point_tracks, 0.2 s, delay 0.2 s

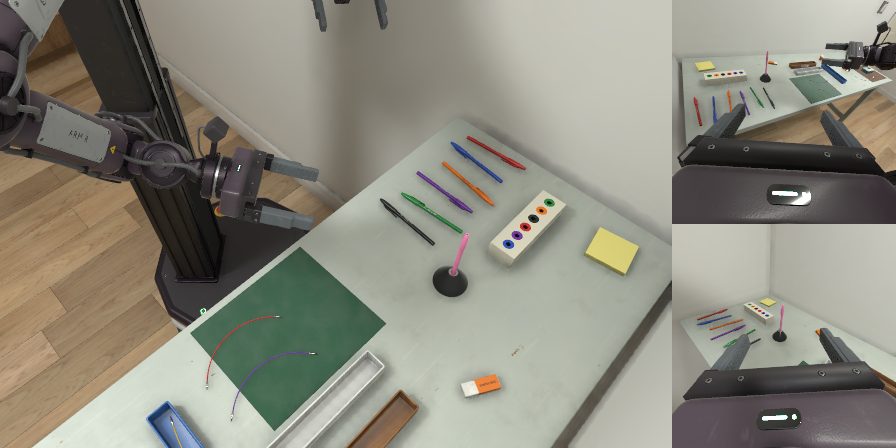R -43 -41 754, 97 21 15, -4 68 -73, 102. L 34 -388 966, 17 95 -24, -97 12 -22, 110. Camera 1610, 0 -59 -81
0: (226.8, 177.8, 0.736)
1: (309.5, 171.3, 0.798)
2: (303.1, 223.4, 0.709)
10: (341.5, -30.5, 0.996)
11: (319.7, 22.4, 0.952)
12: (384.4, 20.3, 0.981)

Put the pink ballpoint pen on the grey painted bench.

0: (277.2, 166.8, 0.733)
1: (352.8, 181.2, 0.785)
2: (348.7, 213.4, 0.739)
10: (341.7, -30.3, 0.996)
11: (319.9, 22.6, 0.952)
12: (384.7, 20.5, 0.981)
